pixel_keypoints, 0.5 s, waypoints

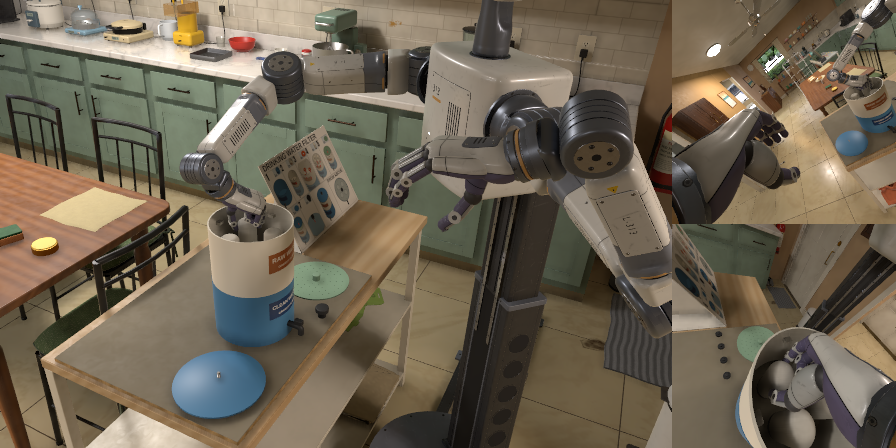R -214 2 1423, -10 74 66, 94 -13 30, 27, tips 16 18 125, 15 74 126, 6 45 63, -10 43 56, -22 42 51. L 114 -22 750, -40 70 59, 81 57 -13, 50, tips 15 -14 125, 21 -79 125, 4 -79 125, -13 -80 121, -27 -82 110. Base. Camera 1776, 3 -87 -49

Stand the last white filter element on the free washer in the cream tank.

R412443500400503499423498501t500493500i500508500m500498508r500498505l500498505 L637362500609494500566451500t500500500i500500500m500500500r500500500l500500500 B500500500
